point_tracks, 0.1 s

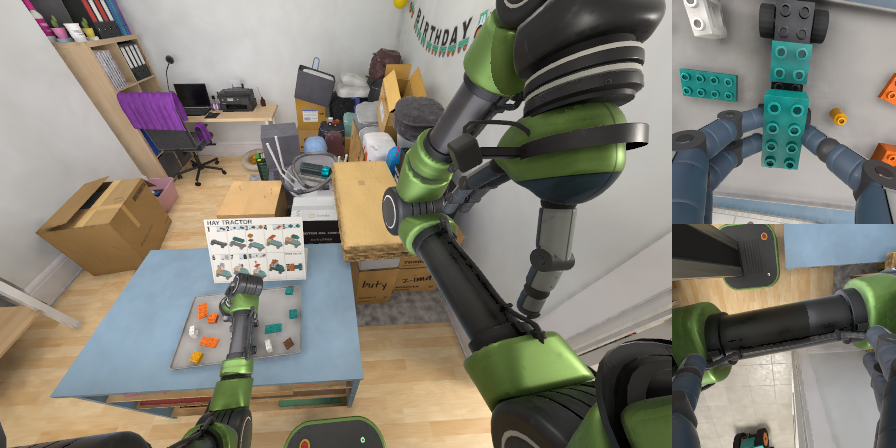R 179 23 266, 0 72 70, -8 -69 72, 126, tips 0 -75 146, 12 74 147, -12 74 147. L -339 359 835, 1 72 70, -99 13 -11, 25, tips 0 21 144, 12 -22 146, -12 -22 146. Base. Camera 1703, 0 -72 -70
0: (556.6, 144.7, 0.182)
1: (530.1, 300.4, 0.213)
2: (457.8, 203.2, 0.318)
3: (0.000, -0.075, 0.146)
4: (0.012, 0.074, 0.147)
5: (-0.012, 0.074, 0.147)
10: (233.2, 304.7, 0.751)
11: (237.5, 320.7, 0.832)
12: (250.1, 318.5, 0.837)
13: (0.000, 0.021, 0.144)
14: (0.012, -0.022, 0.146)
15: (-0.012, -0.022, 0.146)
base: (0.000, 0.000, 0.000)

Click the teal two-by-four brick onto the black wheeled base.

0: (556.2, 144.7, 0.182)
1: (529.7, 300.1, 0.214)
2: (457.7, 203.1, 0.318)
10: (234.1, 307.2, 0.760)
11: (240.6, 322.4, 0.843)
12: (248.9, 321.0, 0.846)
13: (0.000, -0.003, 0.134)
14: (0.012, -0.002, 0.139)
15: (-0.012, -0.002, 0.139)
